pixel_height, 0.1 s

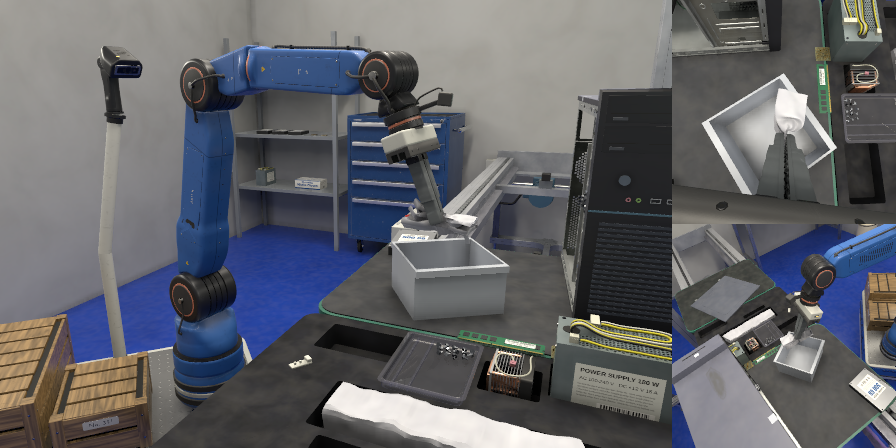R 182 234 883, 32 93 -20, -56 1 -83, 2. Camera 404, 0 27 96, 100 1 0

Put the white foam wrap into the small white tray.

R444213170500489500498
